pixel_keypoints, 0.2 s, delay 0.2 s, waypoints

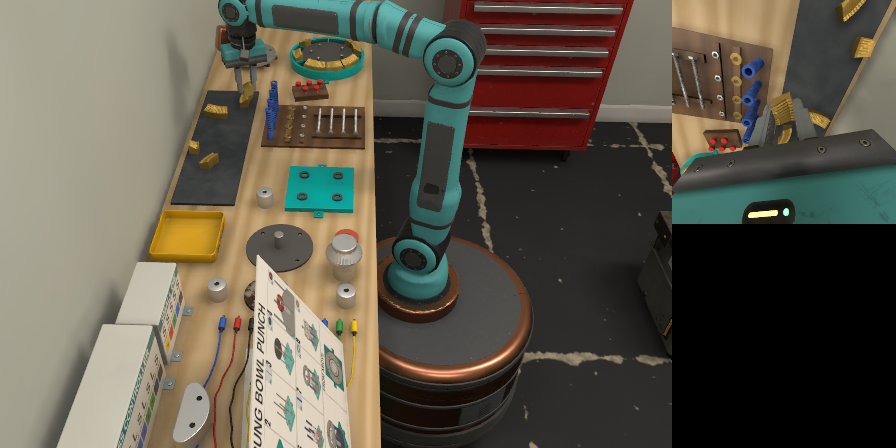R -240 -371 1756, -1 75 67, -92 24 -29, 26. Camera 1061, 1 -74 -67

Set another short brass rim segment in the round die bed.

R429200554435258551428261554
